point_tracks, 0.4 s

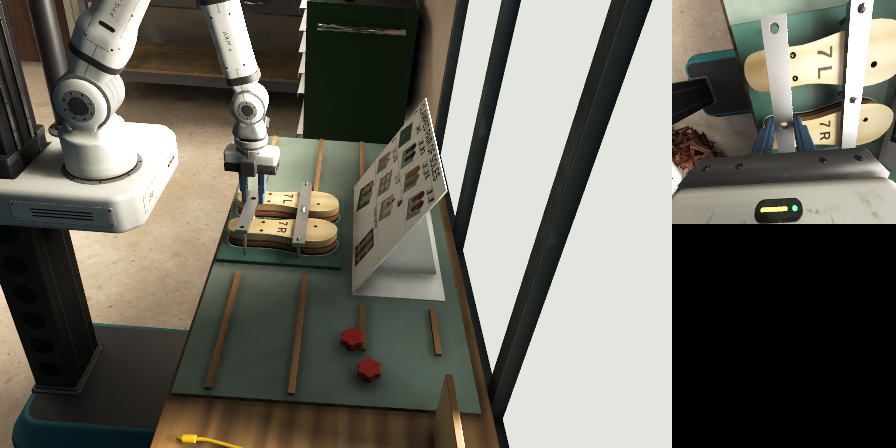R -184 -61 1298, -5 82 57, 99 9 -5, 26. Base. Camera 811, 6 -82 -57
0: (250.5, 147.7, 1.229)
1: (242.2, 194.8, 1.299)
2: (262.5, 196.6, 1.297)
base: (0.000, 0.000, 0.000)

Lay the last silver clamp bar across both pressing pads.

0: (249.2, 147.3, 1.241)
1: (243.0, 194.4, 1.310)
2: (259.4, 195.4, 1.310)
